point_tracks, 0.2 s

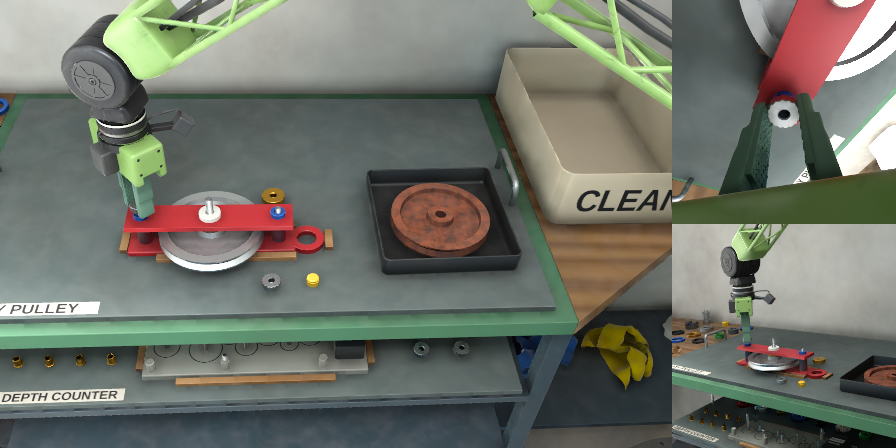R -284 -21 1013, -4 73 68, 69 52 -51, 25. Camera 775, 4 -73 -68
0: (125.7, 141.4, 0.931)
1: (131.0, 200.5, 1.024)
2: (147.7, 216.1, 1.002)

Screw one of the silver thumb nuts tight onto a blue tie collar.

0: (125.8, 141.4, 0.933)
1: (137.8, 203.9, 1.021)
2: (140.7, 212.5, 1.008)
